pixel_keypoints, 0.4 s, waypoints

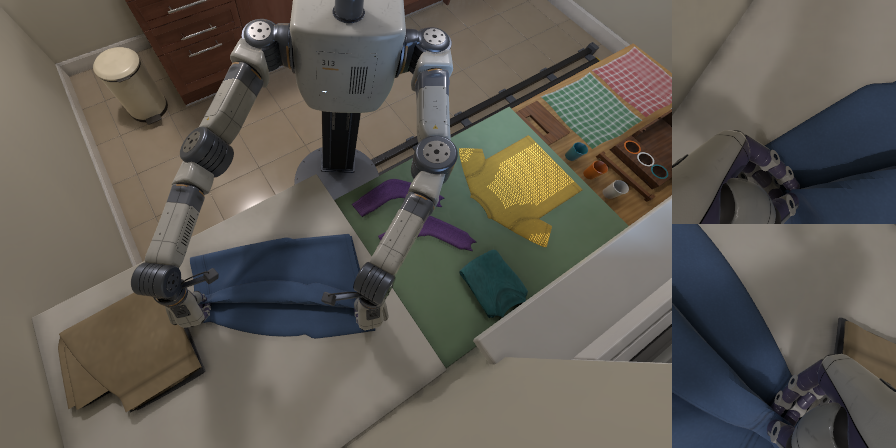R -363 212 857, -12 -3 99, 20 98 5, 0, tips 18 43 122, 23 59 126, 4 58 125, -12 52 122, -28 53 109. L 64 225 865, -12 -3 99, -19 -98 -5, 0, tips 18 -46 122, 23 -59 126, 4 -54 124, -12 -51 121, -28 -53 109. Base. Camera 914, 3 -37 -93

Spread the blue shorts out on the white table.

R351634499365607499368621499t496493502i499500499m500501501r500506500l500507500 L532641499521613499523627499t498511502i498501499m500496501r500493500l500493500 B500500500
